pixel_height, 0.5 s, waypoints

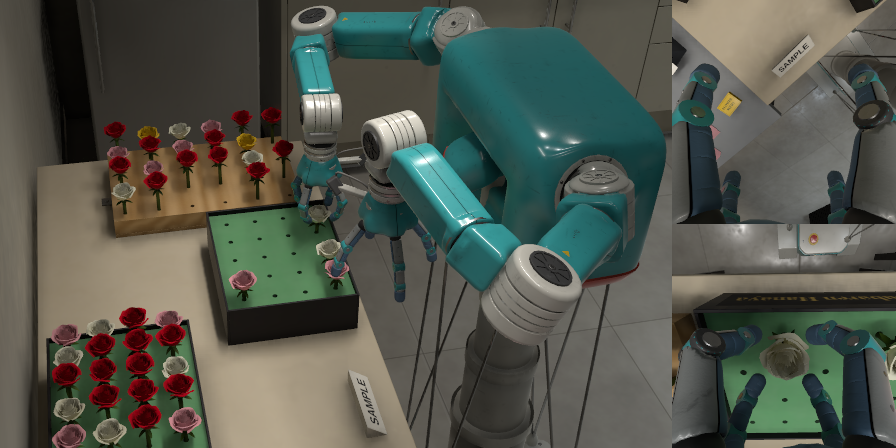R 3 1171 1574, 0 100 -1, -54 -1 -84, 54, tips 0 -34 123, 33 0 123, 0 34 124, -33 0 123. L 101 954 1155, 0 100 0, -26 0 96, 126, tips 0 73 123, 73 0 123, 0 -73 123, -73 0 123. Base. Camera 1259, 2 61 79, 100 -3 0

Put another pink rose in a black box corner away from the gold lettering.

R291174133500500500501t500500500i500500500m500501500r500500500 L383261305
